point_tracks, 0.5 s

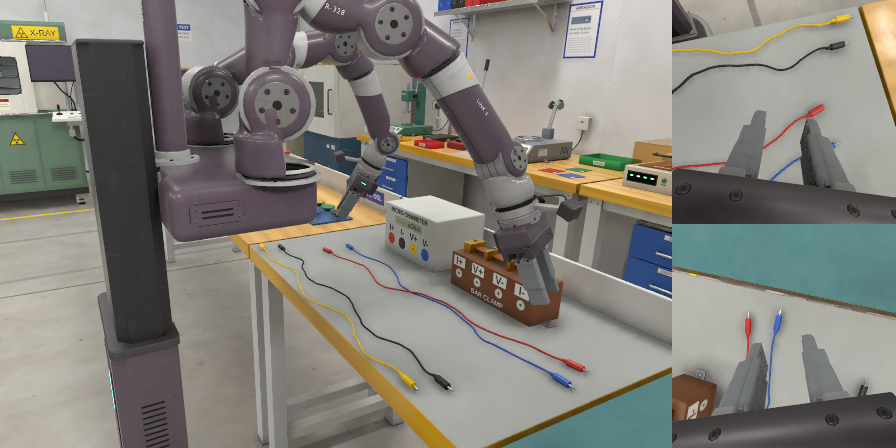R 339 109 820, 36 93 13, -63 34 -70, 36. L 19 -37 1372, -49 80 35, 2 -40 92, 36. Base. Camera 526, 0 -96 -30
0: (519.8, 221.9, 0.804)
1: (548.2, 282.6, 0.839)
2: (536.5, 297.6, 0.800)
10: (364.2, 172.7, 1.329)
11: (341.9, 205.6, 1.398)
12: (341.9, 213.3, 1.346)
base: (0.000, 0.000, 0.000)

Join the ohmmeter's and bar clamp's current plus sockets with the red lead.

0: (524.1, 234.8, 0.862)
1: (552.0, 293.8, 0.888)
2: (541.8, 306.1, 0.846)
10: (362.2, 184.9, 1.334)
11: (344.1, 213.6, 1.420)
12: (336.7, 220.9, 1.372)
